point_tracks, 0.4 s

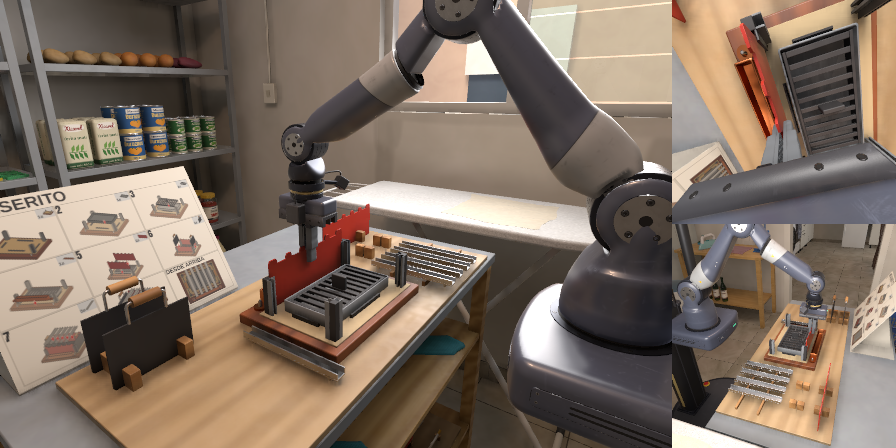R -55 62 823, 1 95 31, 81 17 -56, 3. Base. Camera 427, -1 -95 -31
0: (306.0, 195.7, 0.786)
1: (303.5, 252.4, 0.829)
2: (312.3, 254.8, 0.816)
base: (0.000, 0.000, 0.000)

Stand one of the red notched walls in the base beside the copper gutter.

0: (306.0, 197.4, 0.787)
1: (304.0, 254.1, 0.829)
2: (311.8, 256.2, 0.818)
